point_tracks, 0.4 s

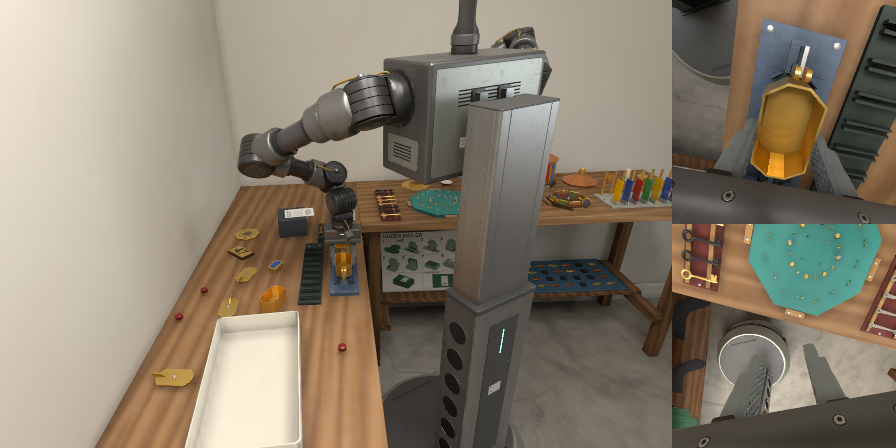R 432 -279 1633, 4 90 44, 88 -24 41, 40. L 24 117 1357, 4 90 43, -100 4 2, 51. Base. Camera 762, -4 -90 -43
0: (449.6, 119.2, 1.581)
1: (441.2, 151.9, 1.621)
2: (453.2, 149.2, 1.646)
10: (341.2, 226.0, 1.305)
11: (331.4, 260.1, 1.358)
12: (353.5, 259.3, 1.357)
base: (0.000, 0.000, 0.000)

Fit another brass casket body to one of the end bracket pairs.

10: (341.2, 228.1, 1.309)
11: (333.1, 262.2, 1.360)
12: (352.1, 261.4, 1.359)
